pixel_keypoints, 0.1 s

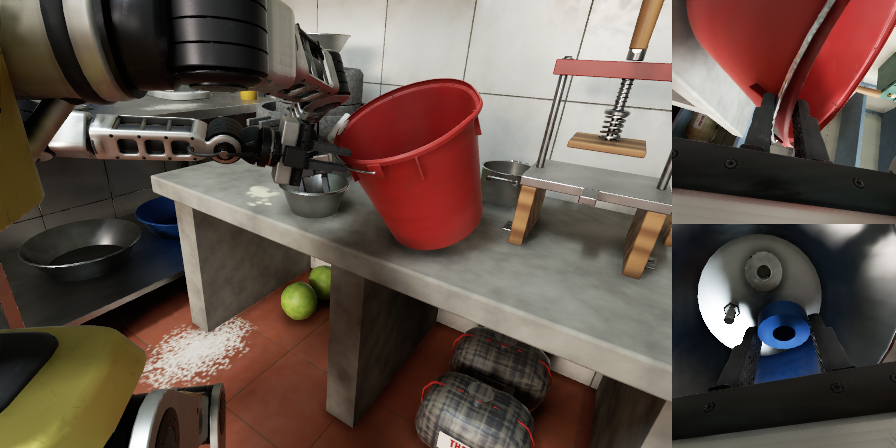R -50 -63 997, 16 89 42, 98 -11 -14, 48. L 11 -119 710, 94 10 32, 22 -90 -38, 19. Camera 395, 3 -91 -42

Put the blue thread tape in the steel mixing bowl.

R471397501464466501495460499 L441388501508391502504416499
